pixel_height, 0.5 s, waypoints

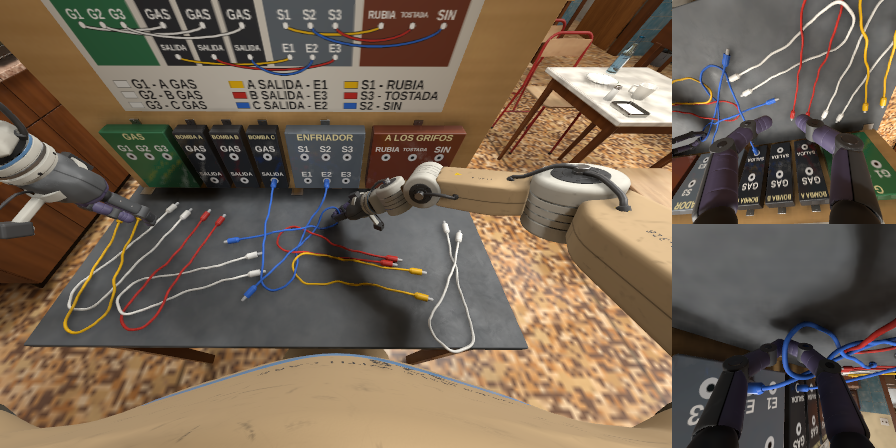R 5 538 431, -53 75 40, -61 0 -80, 0, tips 0 -4 145, 0 5 147. L -362 325 245, 4 98 20, -99 0 17, 27, tips 0 22 146, 0 -22 147. Base. Head 0 54. Camera 569, 0 81 58, 100 0 0

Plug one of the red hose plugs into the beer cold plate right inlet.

R348208057499496499501t500527482i500459467 L135218244500500500501t500501500i500500499 B500500500 E500500
